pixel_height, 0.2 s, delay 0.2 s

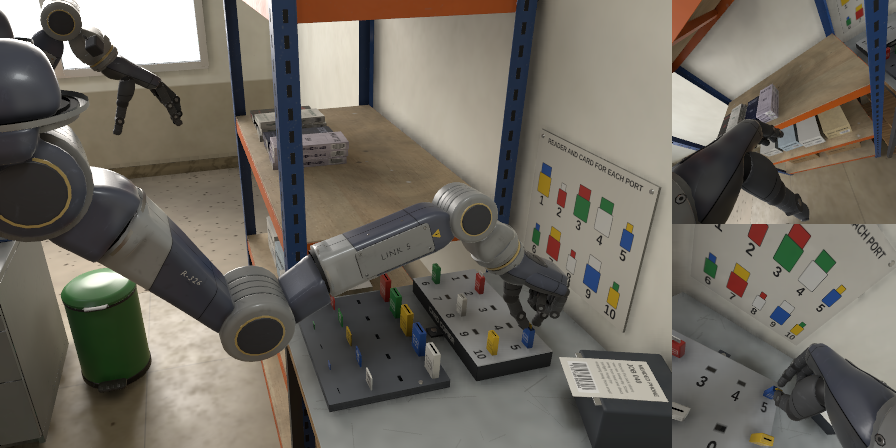R 286 520 716, 7 100 1, 99 -7 15, 0, tips 15 36 123, 16 56 125, 7 45 63, -10 43 56, -22 42 51. L -376 324 1111, 0 100 0, -85 0 -52, 96, tips 15 12 123, 21 -106 124, 4 -106 125, -13 -107 122, -28 -104 102. Base. Camera 583, -1 44 90, 100 2 0

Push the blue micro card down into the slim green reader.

R530311078500500500503t500498501i500505501m500498508r500498507l501498507 L147123259500500500500 B500500500
